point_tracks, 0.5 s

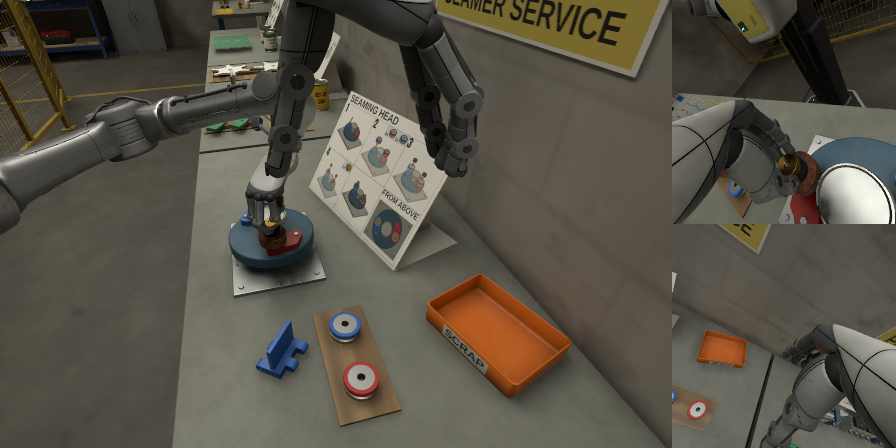R 18 -54 278, 2 80 60, 100 -7 6, 104, tips 9 -10 133, 25 112 135, 7 113 135, -11 113 131. L -135 -4 769, 2 80 60, 39 -56 73, 24, tips 15 -27 134, 26 -68 135, 7 -67 136, -11 -43 71. Camera 1457, -2 -80 -60
0: (363.6, -51.2, 0.206)
1: (275.3, 154.6, 0.275)
2: (441.8, 145.2, 0.282)
3: (0.009, -0.010, 0.133)
4: (0.025, 0.112, 0.135)
5: (0.007, 0.113, 0.135)
6: (-0.011, 0.113, 0.131)
10: (260.6, 168.6, 0.697)
11: (274.3, 215.0, 0.785)
12: (263.1, 226.9, 0.753)
13: (0.015, -0.027, 0.134)
14: (0.026, -0.068, 0.135)
15: (0.007, -0.067, 0.136)
16: (-0.011, -0.043, 0.071)

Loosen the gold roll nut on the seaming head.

0: (361.5, -52.1, 0.206)
1: (274.0, 154.1, 0.275)
2: (440.6, 144.4, 0.282)
10: (260.4, 167.8, 0.697)
11: (266.9, 216.6, 0.778)
12: (270.8, 223.3, 0.760)
13: (0.018, -0.059, 0.123)
14: (0.023, -0.050, 0.129)
15: (0.006, -0.052, 0.129)
16: (-0.011, -0.044, 0.066)
